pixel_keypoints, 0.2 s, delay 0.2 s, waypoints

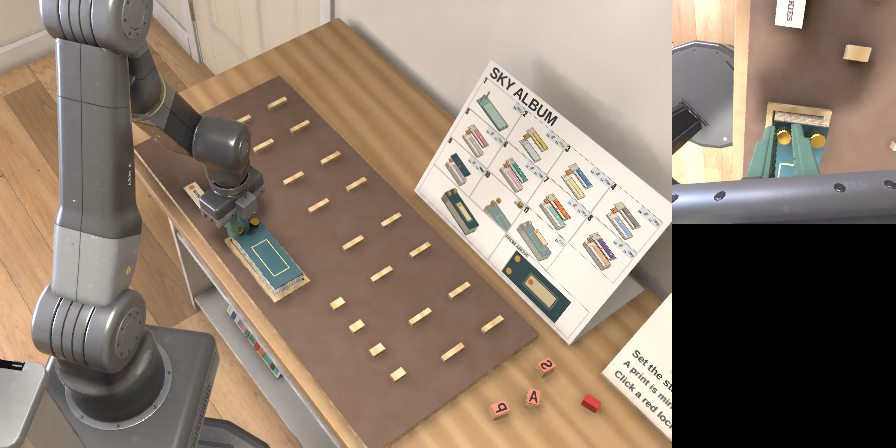R -177 8 1426, 0 60 80, 66 -60 45, 15. Base. Camera 1208, 0 -60 -80

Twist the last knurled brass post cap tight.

R395443500390506505415506494 B500500500
